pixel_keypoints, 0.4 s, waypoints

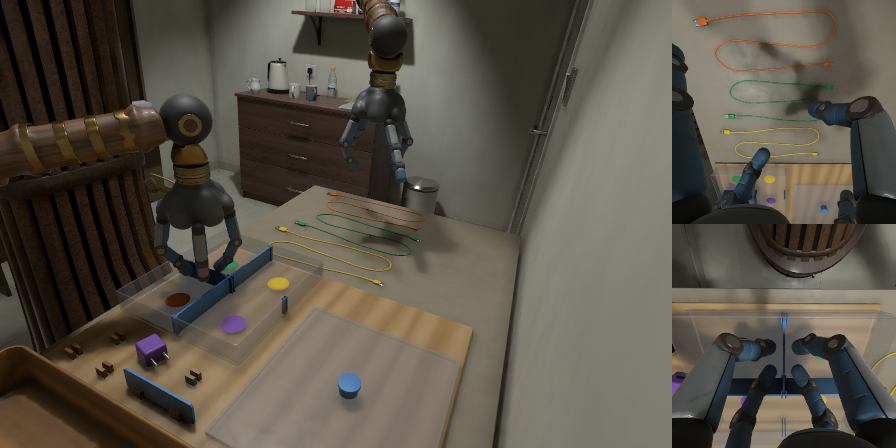R -261 81 767, -6 89 46, 94 -10 32, 38, tips 0 -29 179, 29 0 179, 0 28 179, -28 0 179. L 91 -149 960, -7 89 45, 94 -8 32, 82, tips 0 58 179, 146 0 157, 0 -44 175, -146 0 158. Base. Camera 483, 7 -89 -45

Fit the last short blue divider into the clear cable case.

R352458406340553410378546415t500499500i501500500m500501500r499500500 L542334499548407494524410505t500481490i500500500m500517487r499500500 B500500500
